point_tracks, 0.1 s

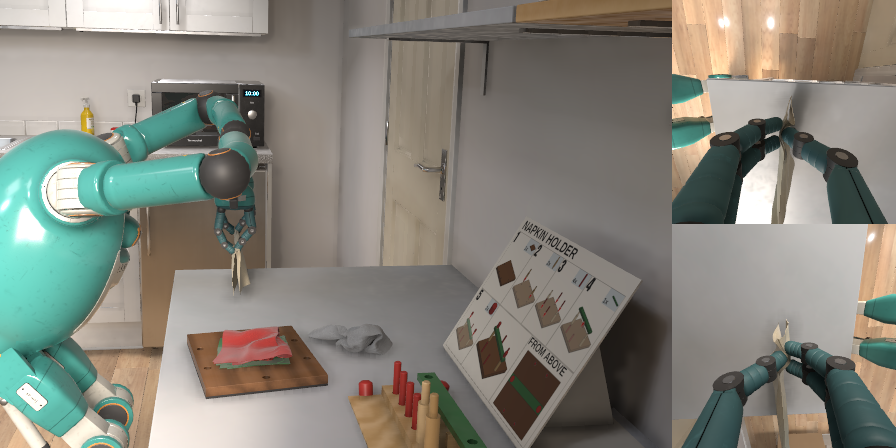R -230 50 1732, -2 98 22, -99 1 -15, 0, tips 0 -5 145, 12 8 147, -12 8 146. L -254 8 1921, -3 97 22, 99 0 15, 0, tips 0 6 144, 12 -9 146, -12 -10 147. Base. Camera 559, 3 -98 -22
0: (233.8, 193.3, 1.706)
1: (238.7, 244.8, 1.734)
2: (229.8, 244.9, 1.731)
3: (0.000, -0.005, 0.145)
4: (0.012, 0.008, 0.147)
5: (-0.012, 0.008, 0.146)
10: (234.9, 179.4, 1.894)
11: (238.8, 226.1, 1.922)
12: (230.9, 226.1, 1.919)
13: (0.000, 0.006, 0.144)
14: (0.012, -0.009, 0.146)
15: (-0.012, -0.010, 0.147)
base: (0.000, 0.000, 0.000)

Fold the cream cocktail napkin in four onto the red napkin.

0: (233.8, 193.3, 1.706)
1: (238.7, 244.8, 1.734)
2: (229.9, 245.0, 1.731)
3: (0.000, 0.010, 0.137)
4: (0.012, -0.005, 0.141)
5: (-0.012, -0.003, 0.141)
10: (234.9, 179.4, 1.894)
11: (238.8, 226.0, 1.923)
12: (230.9, 226.1, 1.920)
13: (0.000, -0.006, 0.139)
14: (0.012, 0.003, 0.141)
15: (-0.012, 0.002, 0.142)
